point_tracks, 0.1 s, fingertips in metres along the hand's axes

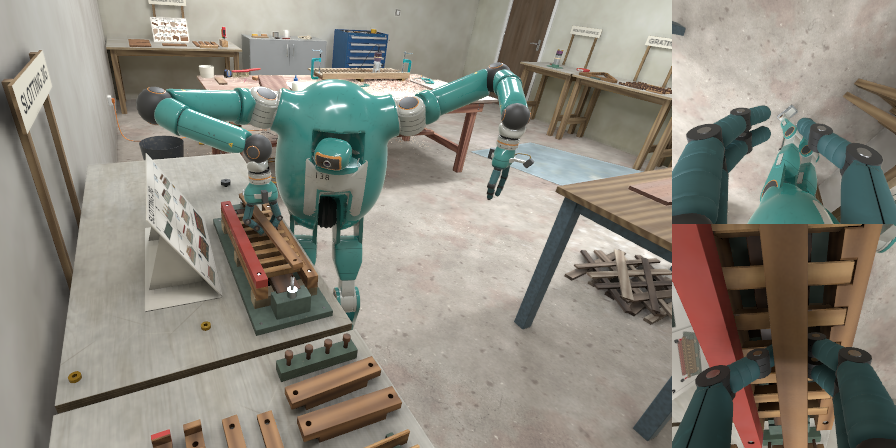R -203 18 1135, -2 89 45, 91 -18 38, 0, tips 0 -7 140, 12 8 142, -12 9 142. L 480 -97 1242, -8 86 51, -57 38 -73, 25, tips 0 22 146, 12 -21 147, -12 -21 146. Base. Camera 721, 8 -86 -51
0: (259.6, 189.4, 1.081)
1: (259.0, 229.9, 1.131)
2: (266.0, 228.6, 1.139)
3 thumb: (0.000, -0.007, 0.140)
4 index: (0.012, 0.008, 0.142)
5 middle: (-0.012, 0.009, 0.142)
10: (502.9, 154.5, 1.181)
11: (489.4, 193.9, 1.226)
12: (493.7, 189.1, 1.259)
13 thumb: (0.000, 0.022, 0.146)
14 index: (0.012, -0.021, 0.147)
15 middle: (-0.012, -0.021, 0.146)
base: (0.000, 0.000, 0.000)

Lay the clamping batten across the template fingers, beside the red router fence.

0: (259.8, 190.3, 1.081)
1: (259.0, 230.5, 1.133)
2: (266.0, 229.2, 1.140)
5 middle: (-0.012, 0.008, 0.142)
10: (502.9, 154.5, 1.181)
11: (489.5, 193.8, 1.226)
12: (493.7, 189.0, 1.259)
13 thumb: (0.000, 0.022, 0.145)
15 middle: (-0.012, -0.020, 0.146)
